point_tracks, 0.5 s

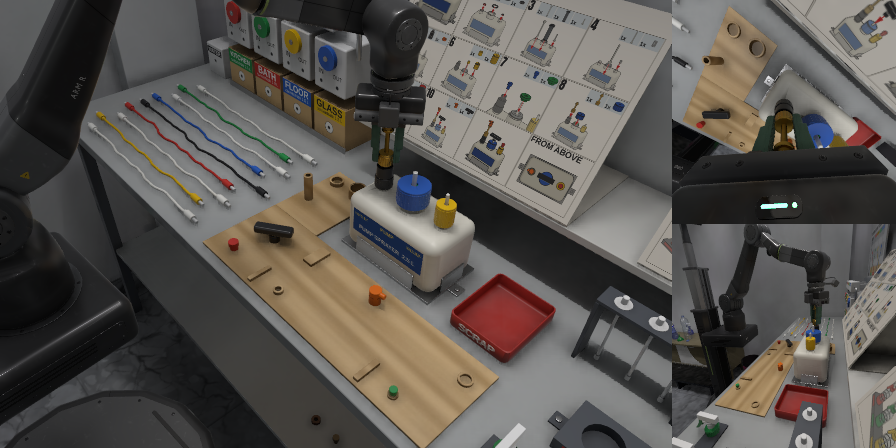R 87 -122 978, -1 76 64, 99 9 -9, 25. Base. Camera 1510, 1 -76 -65
0: (390.2, 89.6, 0.901)
1: (372.3, 152.0, 0.980)
2: (398.1, 154.0, 0.976)
base: (0.000, 0.000, 0.000)

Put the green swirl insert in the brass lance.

0: (390.3, 90.1, 0.902)
1: (368.1, 152.0, 0.982)
2: (402.4, 154.7, 0.976)
